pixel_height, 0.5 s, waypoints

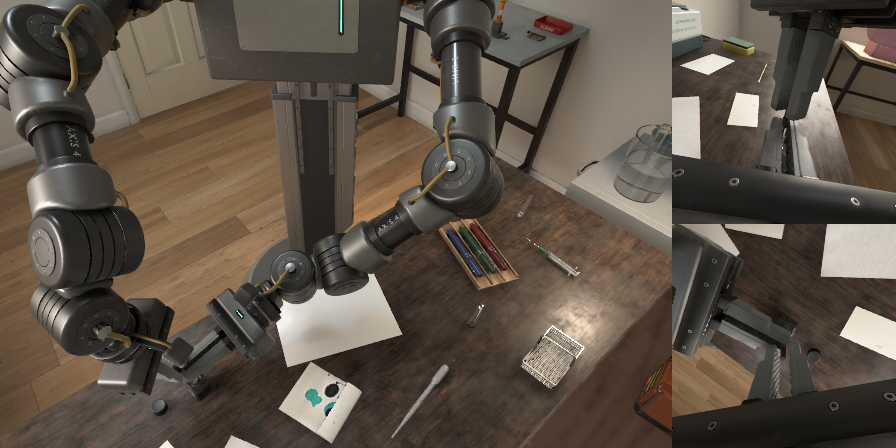R -233 604 309, 19 97 18, -8 19 -98, 12. L -221 630 321, -73 26 -63, -65 0 76, 7. Base. Camera 707, 0 71 71, 100 0 0

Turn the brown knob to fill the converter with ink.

R174366104500500500493 L189368077500500500493
